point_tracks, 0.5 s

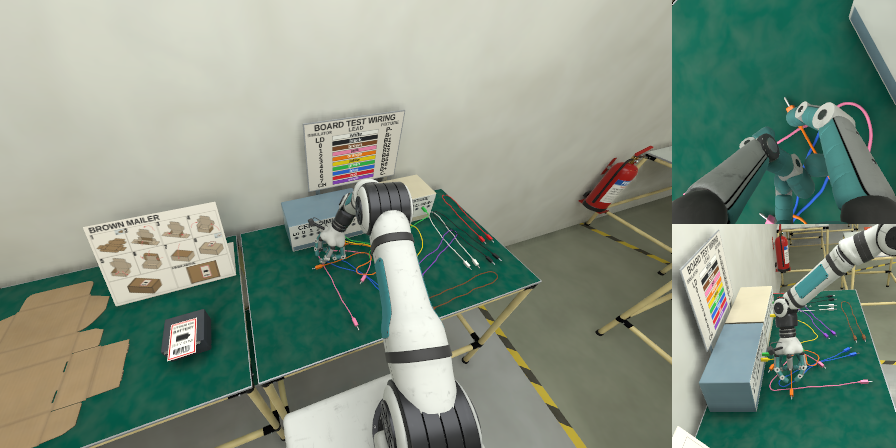R -58 128 1050, -45 77 45, 79 11 60, 39, tips 0 28 99, 17 -6 146, 16 22 109, -16 22 108, -18 -5 146. Base. Camera 1731, 0 -73 -68
0: (333.7, 232.5, 0.996)
1: (313.8, 255.3, 1.033)
2: (326.3, 255.8, 1.068)
3: (0.000, 0.028, 0.099)
4: (0.017, -0.006, 0.146)
5: (0.016, 0.022, 0.109)
6: (-0.016, 0.022, 0.108)
7: (-0.018, -0.005, 0.146)
base: (0.000, 0.000, 0.000)

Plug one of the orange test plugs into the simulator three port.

0: (334.3, 237.0, 1.015)
1: (314.2, 258.5, 1.052)
2: (326.6, 259.5, 1.087)
3: (0.000, 0.029, 0.100)
